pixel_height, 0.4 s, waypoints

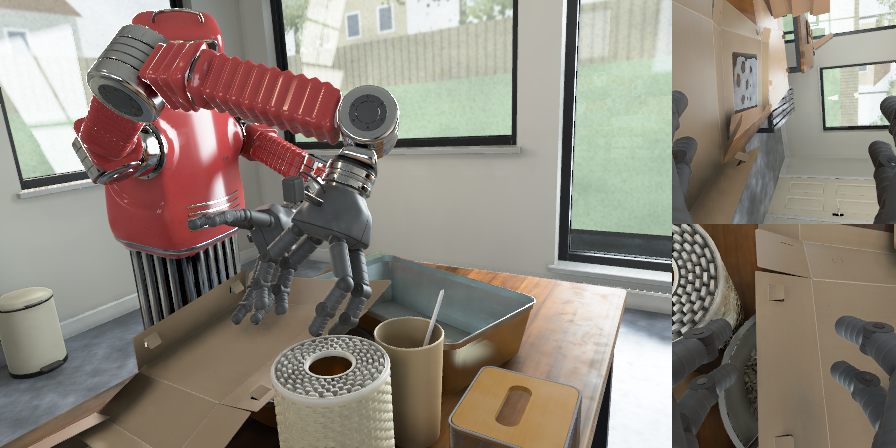R -60 222 490, -41 85 -33, -75 -11 65, 70, tips 18 -43 147, 18 43 147, -18 43 147, -18 -43 147. L -164 201 600, -48 19 -86, -24 -97 -8, 126, tips 18 74 147, 18 -74 147, -18 -74 147, -18 74 147. Camera 360, -2 24 97, 100 8 0

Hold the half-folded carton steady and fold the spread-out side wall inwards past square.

R302321126500485507499t500500500i500500500m500500500r500500500 L231280143501500500500
